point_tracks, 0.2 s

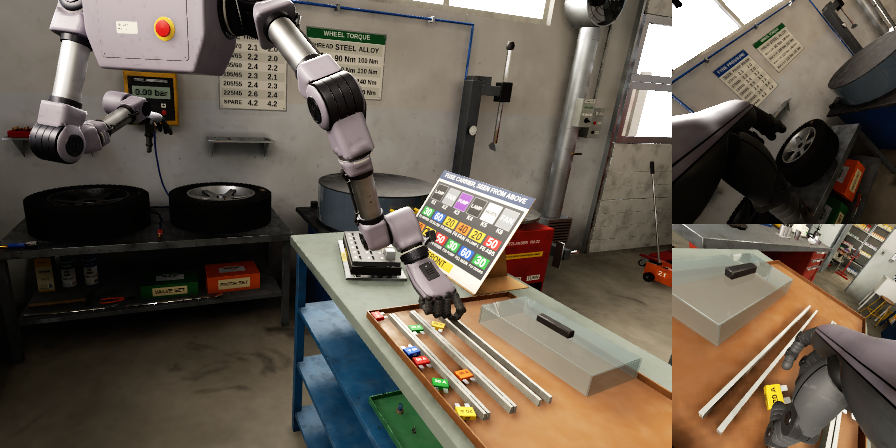R 233 209 972, 9 92 39, 52 29 -80, 24, tips 16 19 108, 23 74 109, 5 43 74, -11 40 66, -27 38 59. L -627 -297 1521, -4 70 72, -28 68 -68, 96, tips 15 12 123, 26 -105 124, 5 -106 125, -16 -106 122, -40 -102 103. Base. Camera 508, 5 -95 -29
0: (438.3, 268.8, 0.925)
1: (431.3, 310.8, 0.990)
2: (445.4, 319.8, 0.954)
3: (0.016, 0.019, 0.108)
4: (0.023, 0.074, 0.109)
5: (0.005, 0.043, 0.074)
6: (-0.011, 0.040, 0.066)
7: (-0.027, 0.038, 0.059)
10: (148.6, 108.9, 1.435)
11: (148.2, 148.2, 1.482)
12: (166.6, 130.2, 1.560)
13: (0.015, 0.012, 0.123)
14: (0.026, -0.105, 0.124)
15: (0.005, -0.106, 0.125)
16: (-0.016, -0.106, 0.122)
17: (-0.040, -0.102, 0.103)
base: (0.000, 0.000, 0.000)

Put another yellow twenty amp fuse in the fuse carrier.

0: (438.6, 268.5, 0.926)
1: (431.5, 310.6, 0.990)
2: (445.5, 319.6, 0.955)
3: (0.016, 0.018, 0.108)
10: (148.6, 108.9, 1.435)
11: (148.3, 148.2, 1.482)
12: (166.6, 130.3, 1.560)
